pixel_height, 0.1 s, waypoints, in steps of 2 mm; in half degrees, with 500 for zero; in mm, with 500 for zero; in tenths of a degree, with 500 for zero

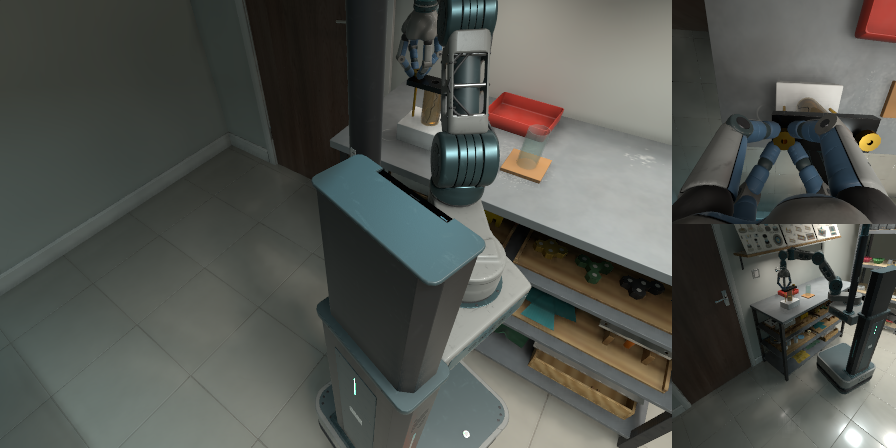R 210 494 1064, -1 100 0, 19 0 -98, 21, tips 0 -20 157, 20 0 157, 0 20 157, -20 0 157. Base. Camera 1564, -4 73 69, 100 5 0

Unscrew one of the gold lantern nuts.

R417069535500501500486t500502499i496500498m500496498r504500498 B500500500
